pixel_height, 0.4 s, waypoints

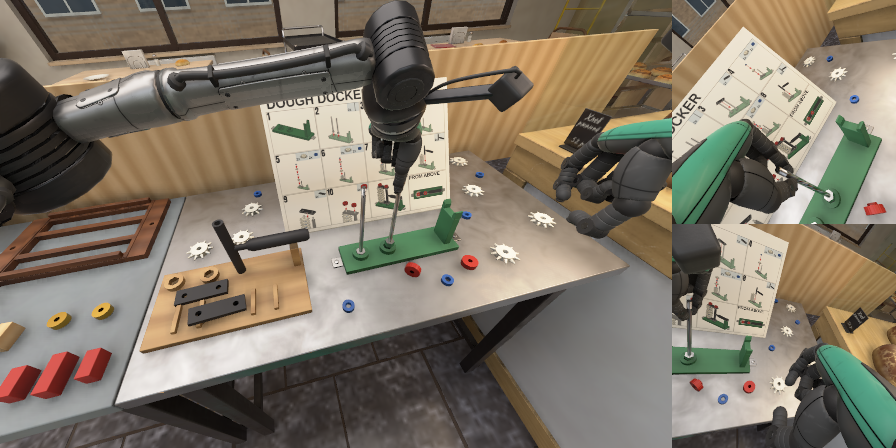R 261 198 215, -17 98 5, 30 1 95, 15, tips 17 25 106, 17 68 108, 6 44 74, -10 40 66, -21 40 59. L 99 238 348, 1 100 0, -30 0 -96, 0, tips 15 -36 124, 17 -54 126, 6 -45 62, -10 -42 56, -22 -41 51. Base. Head 8 28. Camera 411, -3 69 72, 100 4 0

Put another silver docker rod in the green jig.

R563212214500500500501t500499500i500500500m500500500r500500500l500500500 L398183172t501492498i502508497m500500500r500500500l501500500
